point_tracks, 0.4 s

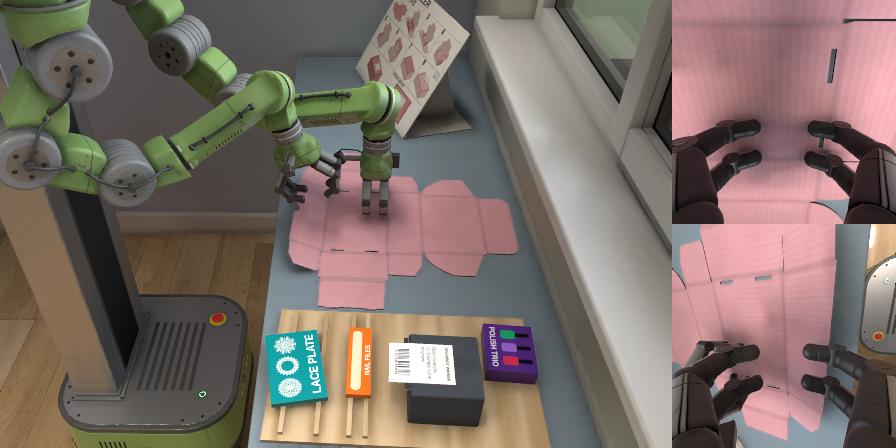R -42 -60 1356, 33 75 58, -94 20 27, 42, tips 18 -31 131, 18 26 130, -18 26 130, -18 -31 130. L 88 -44 1441, 2 78 63, 8 -63 77, 45, tips 19 30 130, 18 -31 130, -18 -31 130, -18 30 130. Base. Camera 1623, 0 -77 -64
0: (294.5, 148.1, 1.286)
1: (328.9, 191.3, 1.347)
2: (301.7, 197.5, 1.364)
3: (0.018, -0.031, 0.131)
4: (0.018, 0.026, 0.130)
5: (-0.018, 0.026, 0.130)
6: (-0.018, -0.031, 0.130)
10: (375.5, 158.3, 1.365)
11: (374.8, 194.6, 1.466)
12: (373.8, 212.3, 1.416)
13: (0.019, 0.030, 0.130)
14: (0.018, -0.031, 0.130)
15: (-0.018, -0.031, 0.130)
16: (-0.018, 0.030, 0.130)
base: (0.000, 0.000, 0.000)

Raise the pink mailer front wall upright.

0: (279.4, 170.4, 1.278)
1: (312.0, 214.4, 1.341)
2: (282.4, 219.1, 1.356)
4: (0.018, 0.030, 0.130)
5: (-0.018, 0.030, 0.130)
10: (373.3, 165.6, 1.377)
11: (372.1, 199.7, 1.482)
12: (370.9, 219.9, 1.425)
13: (0.018, 0.032, 0.133)
14: (0.018, -0.038, 0.135)
15: (-0.018, -0.037, 0.133)
16: (-0.018, 0.038, 0.133)
